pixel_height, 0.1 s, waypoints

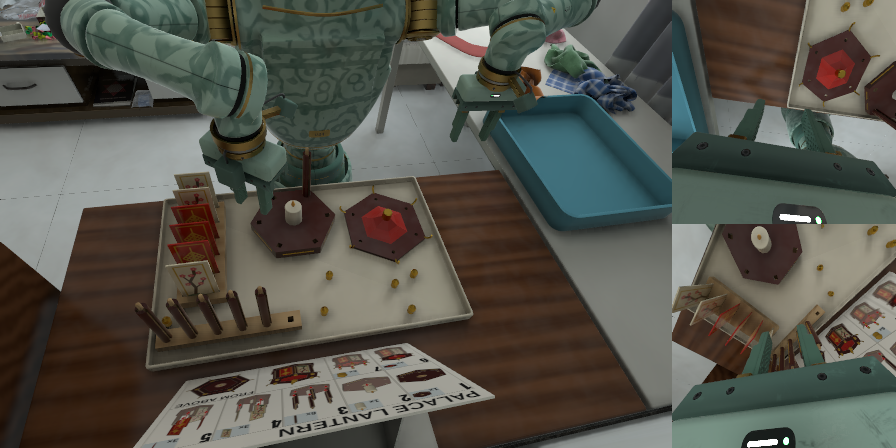R -99 457 376, 2 100 2, 90 -1 -44, 36. L 308 471 589, 1 100 0, -99 1 -11, 52. Base. Camera 721, 6 80 59, 100 -7 0

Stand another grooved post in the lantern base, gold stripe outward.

R251240246498498501500 L468133249499500500500 B500500500
